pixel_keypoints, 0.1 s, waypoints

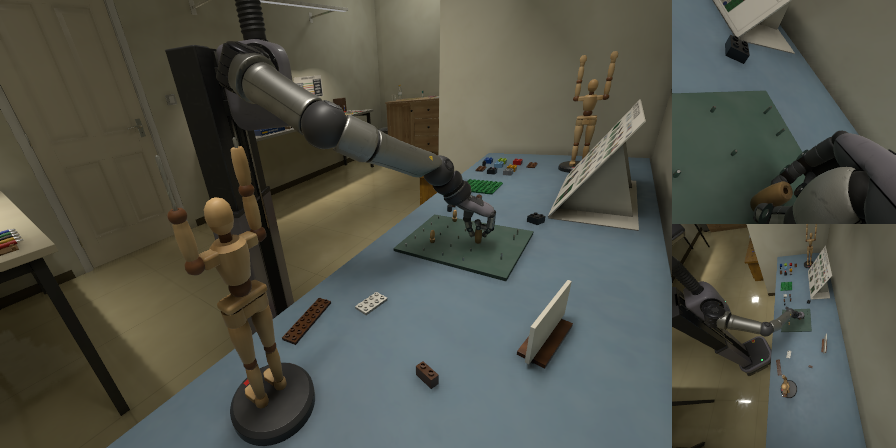R 360 23 796, 15 86 49, 94 2 -34, 6, tips 13 26 105, 13 54 105, 6 37 62, -8 34 55. Base. Camera 1143, -12 -91 -40

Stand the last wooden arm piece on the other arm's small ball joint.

R644447499636511498644512501t500504500i500495500m500500499r500500499 B500500500
